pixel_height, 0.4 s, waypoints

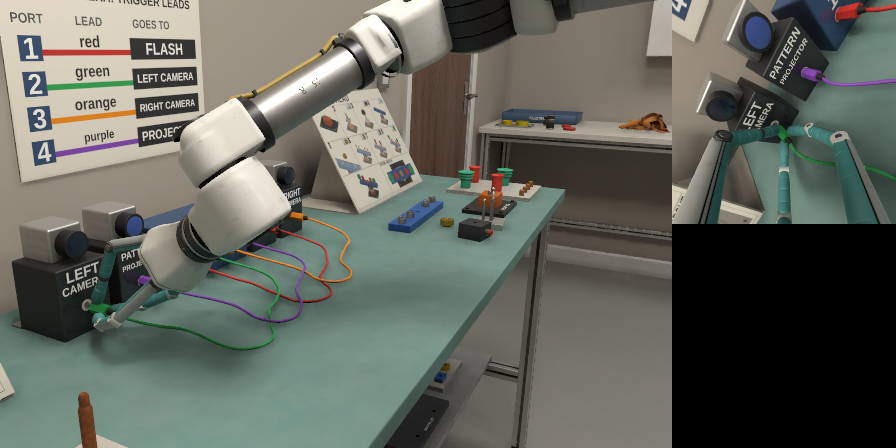R -303 329 732, -71 58 39, 52 81 -28, 15, tips 0 -15 200, 11 6 200, -12 7 200. Base. Camera 371, 0 28 96, 100 0 0

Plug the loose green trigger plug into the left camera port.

R100306043500500500523t500533485i463479479m537478479 B500500500
